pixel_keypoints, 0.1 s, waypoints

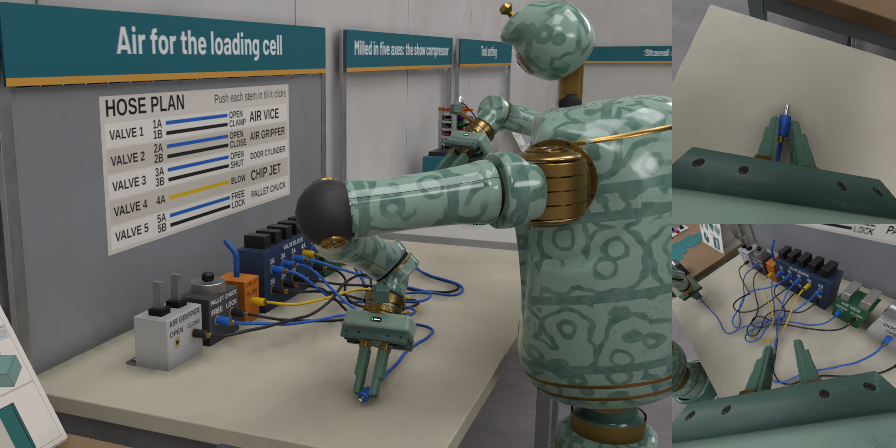R 253 -119 1924, -65 71 -26, -52 -16 84, 28. L 49 260 1299, -22 91 -36, -93 -7 37, 15. Base. Camera 532, 0 -98 -20

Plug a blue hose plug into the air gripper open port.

R637371500 L544639500521744500539748501 B500500500
